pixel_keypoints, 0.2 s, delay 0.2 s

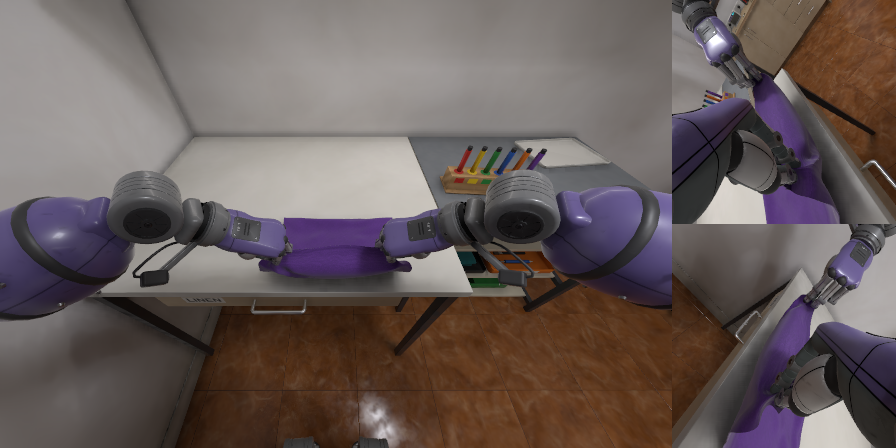R 117 63 447, 1 36 93, -100 0 1, 0, tips 12 43 124, 22 51 126, 1 52 126, -13 47 122. L -122 64 447, 0 36 93, -100 0 0, 0, tips 16 -41 124, 25 -50 126, 6 -49 125, -10 -43 56. Base. Head 0 49. Camera 1328, 0 -66 -75

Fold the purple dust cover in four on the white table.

R575508524562538518552538518t510542471i496471483m504485492r500500500 L420508522434538516444538516t506456471i490524486m498521485r500501500
